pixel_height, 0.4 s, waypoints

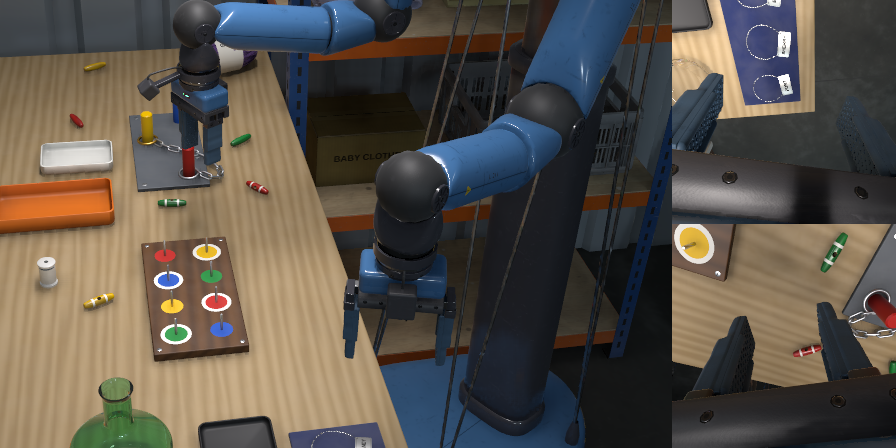R -181 954 1578, 0 100 0, -66 0 75, 53. L 108 850 976, 0 100 0, 100 0 -7, 94. Base. Camera 1099, 3 57 82, 100 -5 0

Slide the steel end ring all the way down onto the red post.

done
